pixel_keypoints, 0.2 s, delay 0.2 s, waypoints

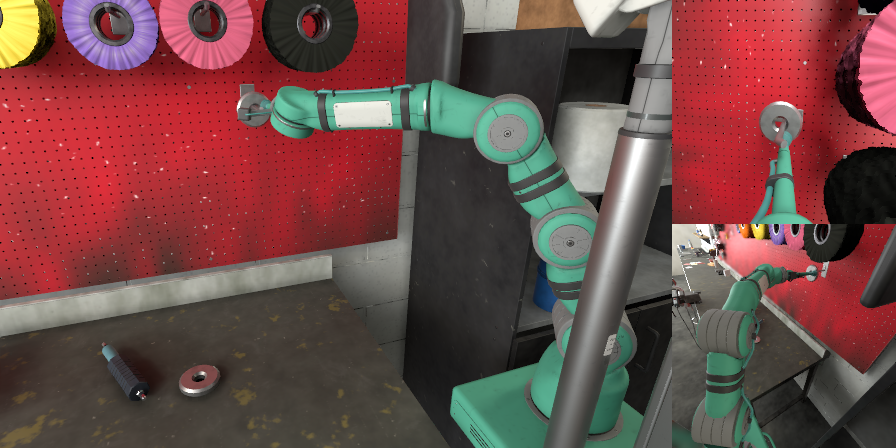R -179 -304 1103, -33 -29 90, -22 -90 -37, 40. Camera 703, 0 -93 -38

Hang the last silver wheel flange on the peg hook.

R442329473435343476429307475
